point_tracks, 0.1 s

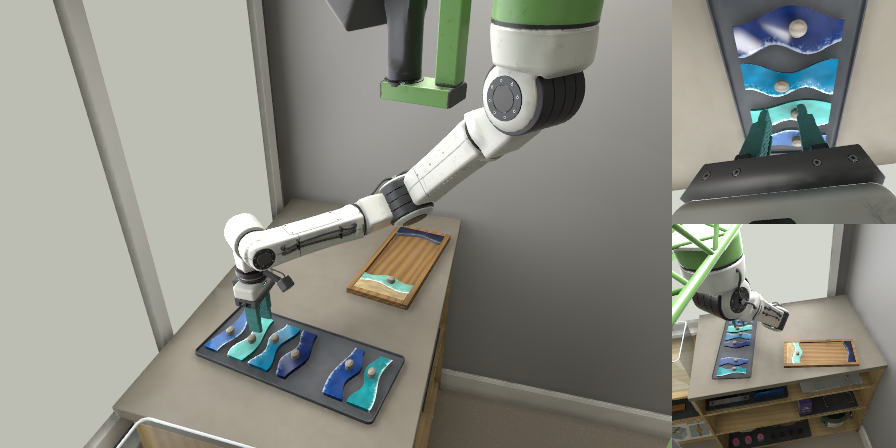R -171 217 1104, 5 86 50, -33 49 -81, 37. Base. Camera 802, -4 -86 -50
0: (252.3, 276.0, 1.043)
1: (265.1, 310.9, 1.126)
2: (253.6, 327.1, 1.081)
base: (0.000, 0.000, 0.000)

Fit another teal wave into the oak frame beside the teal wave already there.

0: (243.4, 279.8, 1.035)
1: (257.5, 315.2, 1.117)
2: (243.2, 330.9, 1.073)
